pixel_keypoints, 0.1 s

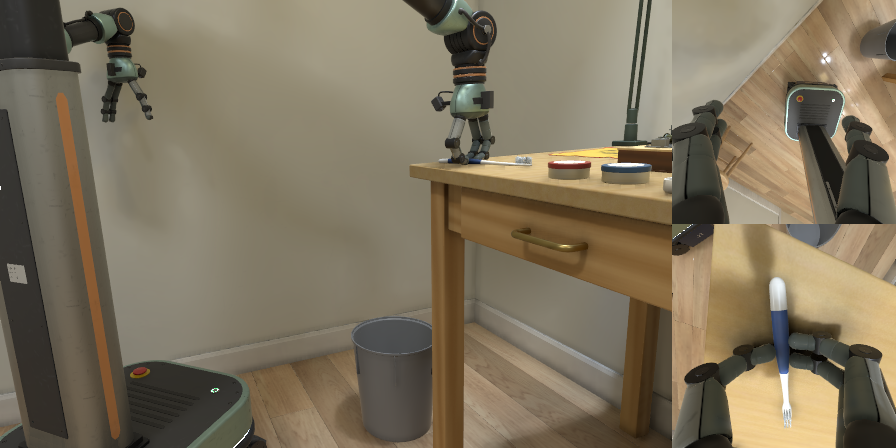R 253 -114 921, 5 98 21, 73 -18 66, 12, tips 0 -17 130, 12 13 131, -12 12 131. L -562 -293 1305, 5 98 21, 91 4 -42, 126, tips 0 75 145, 12 -74 147, -12 -74 147. Camera 855, -5 -98 -21

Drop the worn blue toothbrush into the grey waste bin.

R631314500628412505633411496t500505497i500497498m500497498 L286268500313335500274339500
